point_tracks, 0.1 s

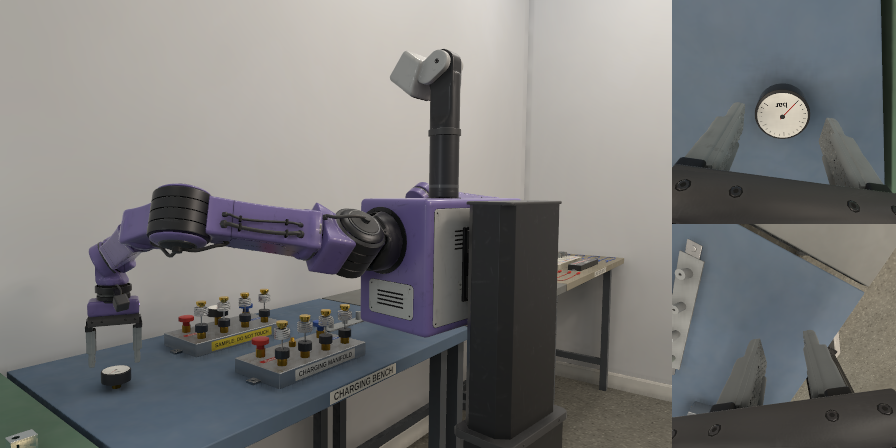R 257 128 1513, 0 100 6, 100 1 -9, 38. L -456 276 1027, -1 100 6, -93 2 -38, 74. Base. Camera 405, 0 -100 -6
0: (419.8, 225.8, 1.506)
1: (409.7, 265.0, 1.516)
2: (429.0, 265.3, 1.511)
10: (112.8, 299.0, 1.019)
11: (88.7, 359.3, 1.009)
12: (138.5, 353.9, 1.044)
base: (0.000, 0.000, 0.000)

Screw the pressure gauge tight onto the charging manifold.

10: (113.5, 303.9, 1.021)
11: (89.4, 364.0, 1.010)
12: (139.1, 358.5, 1.046)
